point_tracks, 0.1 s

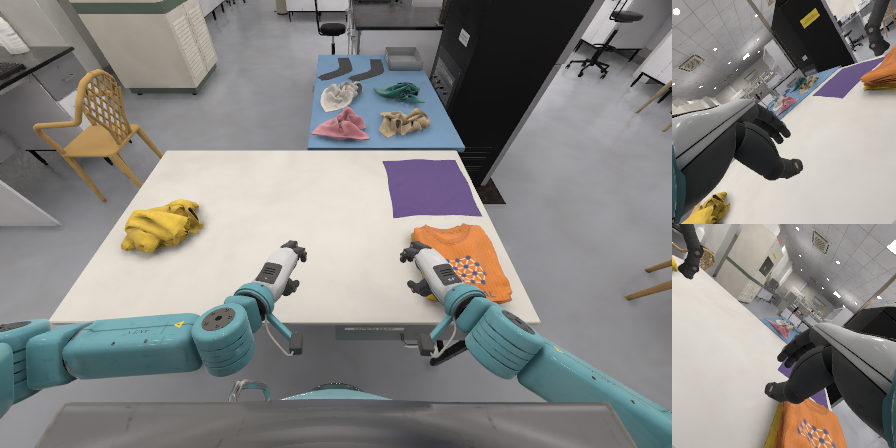R 159 102 537, -16 24 96, -15 -97 21, 38, tips 16 20 124, 21 73 126, 4 74 125. L -83 101 537, 17 24 96, -16 96 -22, 39, tips 15 -20 124, 21 -74 125, 4 -74 125. Base. Head 0 52. Camera 1447, 0 -62 -79
0: (439.9, 266.5, 0.422)
1: (411.4, 284.0, 0.531)
2: (405.7, 256.8, 0.543)
3: (0.016, 0.020, 0.124)
4: (0.021, 0.073, 0.126)
5: (0.004, 0.074, 0.125)
10: (274.4, 265.2, 0.422)
11: (294.1, 283.5, 0.531)
12: (299.4, 256.3, 0.543)
13: (0.015, -0.020, 0.124)
14: (0.021, -0.074, 0.125)
15: (0.004, -0.074, 0.125)
base: (0.000, 0.000, 0.000)
head: (0.000, 0.906)

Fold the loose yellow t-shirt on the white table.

0: (439.7, 266.4, 0.422)
1: (411.3, 283.9, 0.531)
2: (405.5, 256.8, 0.543)
3: (0.015, 0.021, 0.124)
10: (274.3, 265.2, 0.423)
11: (294.0, 283.5, 0.531)
12: (299.3, 256.2, 0.544)
13: (0.015, -0.019, 0.124)
base: (0.006, 0.064, 0.000)
head: (-0.002, 0.906)
